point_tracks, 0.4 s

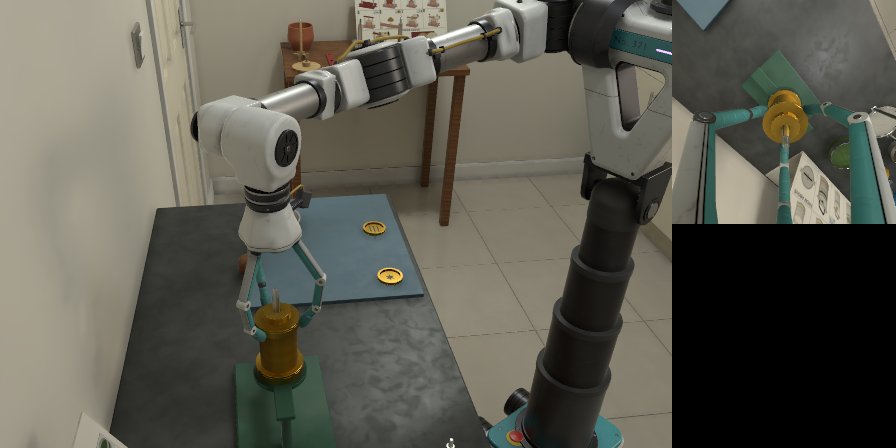R -89 143 958, 0 85 53, 47 47 -75, 59, tips 0 -34 198, 32 19 199, -31 19 199. Base. Camera 831, 0 -85 -53
0: (270.7, 252.7, 0.894)
1: (265.0, 303.9, 0.987)
2: (286.3, 334.6, 0.928)
3: (0.000, -0.034, 0.198)
4: (0.032, 0.019, 0.199)
5: (-0.031, 0.019, 0.199)
base: (0.000, 0.000, 0.000)

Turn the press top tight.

0: (271.6, 252.7, 0.893)
1: (283.7, 304.3, 0.986)
2: (267.4, 334.6, 0.927)
3: (0.000, -0.035, 0.198)
4: (0.033, 0.019, 0.200)
